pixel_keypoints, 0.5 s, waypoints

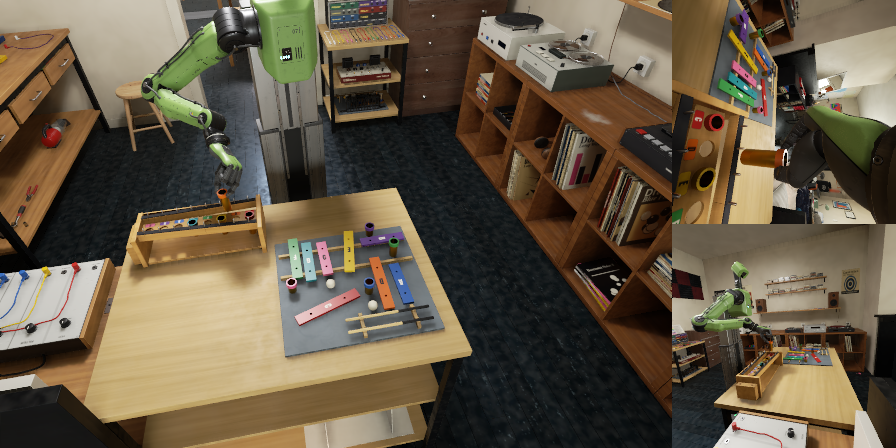R -340 -98 1232, -27 96 4, 86 26 -43, 14, tips 12 27 124, 16 66 125, 6 45 63, -10 43 55. Base. Camera 981, -3 -74 -68

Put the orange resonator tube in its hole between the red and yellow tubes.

R407408547393460540398463546t508540481i507460480m500500500r500500500 B500500500
